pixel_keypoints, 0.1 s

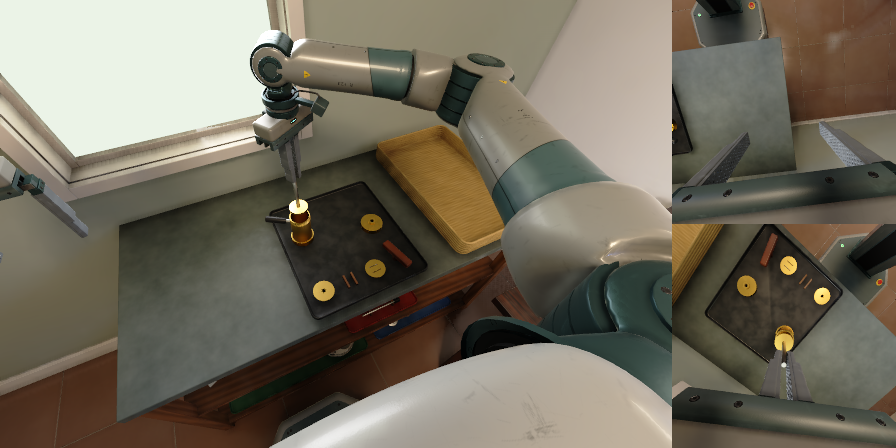R -103 -119 686, 1 62 79, -55 66 -51, 9. L -557 34 533, 0 62 78, -90 34 -27, 128. Base. Head -26 52. Camera 729, 0 -62 -79

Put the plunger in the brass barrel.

R450364508459425504455432511 L144460501156547501249505501 B500500500
